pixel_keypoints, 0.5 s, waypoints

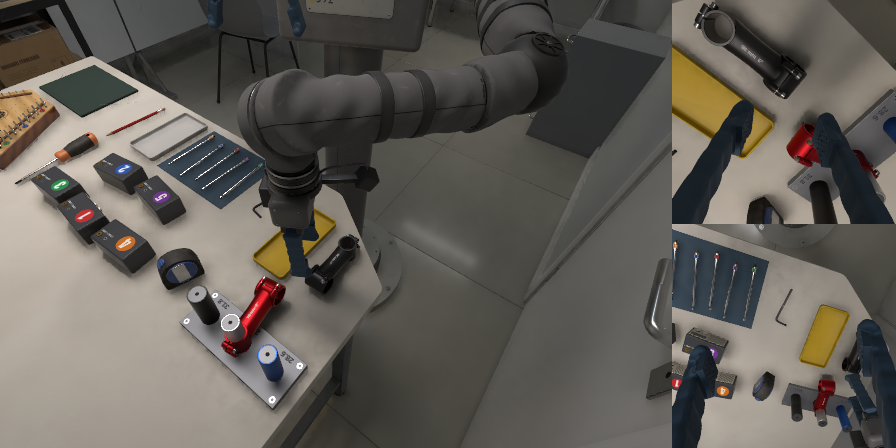R -127 -321 562, -1 63 77, 98 15 -11, 124. L -51 42 566, 1 62 78, -12 78 -62, 55. Camera 586, 1 -63 -77

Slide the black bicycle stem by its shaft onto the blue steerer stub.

L482464561499554568476509548
